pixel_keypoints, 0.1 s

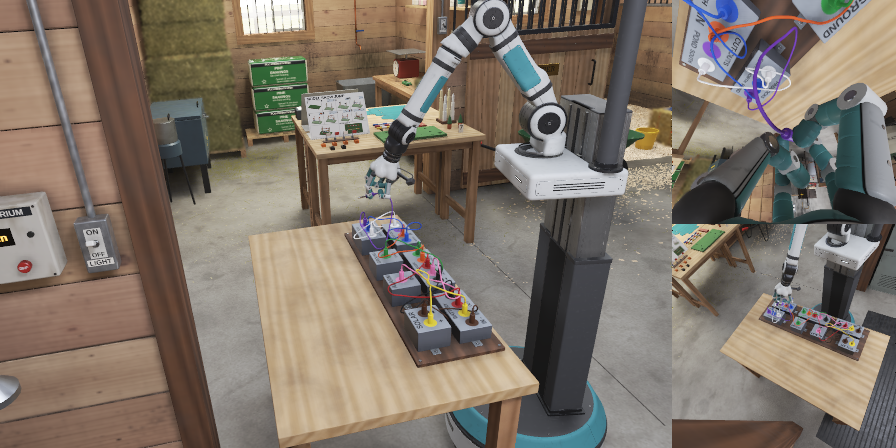R 134 -104 1739, -30 75 59, -95 -25 -16, 27, tips 0 28 100, 26 -8 108, 13 13 148, -12 13 147, -26 -9 108. Base. Camera 891, -5 -91 -42

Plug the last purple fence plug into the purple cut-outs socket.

R551408506546452507537448511t500500500i500500500m486496495r514497494l500500500 B500500500
